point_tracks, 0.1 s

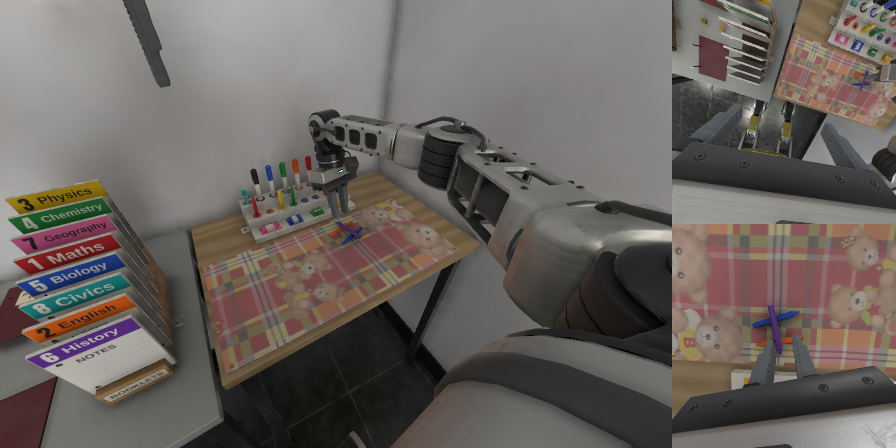R 11 -35 642, 16 88 45, -70 43 -58, 24. L -219 -124 211, 0 77 64, 81 -37 45, 110. Base. Head -36 40. Camera 460, 0 -77 -64
0: (331.2, 164.0, 0.588)
1: (344.9, 206.4, 0.654)
2: (333.2, 213.1, 0.629)
10: (-71.8, -177.2, 0.133)
11: (163.0, 70.0, 0.240)
12: (-36.1, 87.4, 0.182)
base: (0.000, 0.000, 0.000)
head: (-0.621, 0.698)

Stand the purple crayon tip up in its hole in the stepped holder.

0: (332.6, 169.2, 0.603)
1: (350.9, 210.0, 0.660)
2: (339.4, 217.1, 0.637)
10: (-71.7, -176.9, 0.134)
11: (163.0, 70.0, 0.240)
12: (-36.0, 87.5, 0.182)
head: (-0.622, 0.696)
